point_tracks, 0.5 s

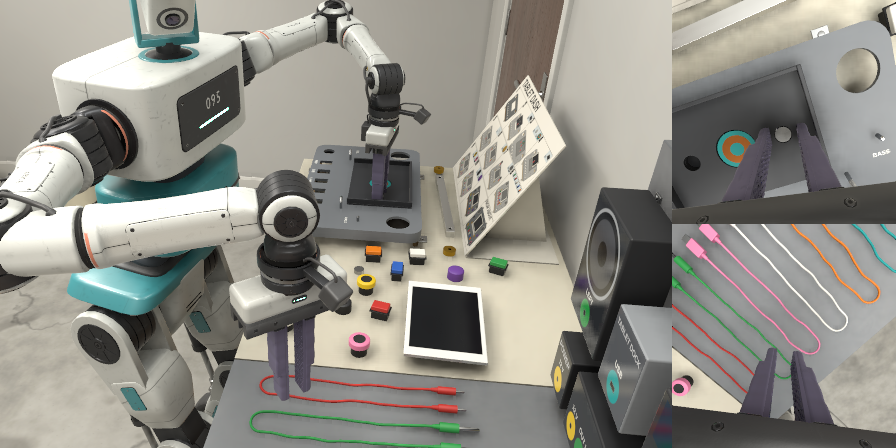R -56 202 776, -2 85 52, -86 25 -44, 18. L 98 -74 1382, -2 86 52, -28 49 -83, 32. Base. Camera 720, 2 -85 -52
0: (289.1, 308.2, 0.714)
1: (304.5, 376.7, 0.784)
2: (277.5, 387.8, 0.767)
10: (381.5, 140.9, 1.320)
11: (375.8, 195.4, 1.361)
12: (380.9, 185.0, 1.404)
base: (0.000, 0.000, 0.000)

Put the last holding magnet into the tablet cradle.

10: (380.2, 133.1, 1.278)
11: (374.4, 189.5, 1.319)
12: (379.7, 179.0, 1.362)
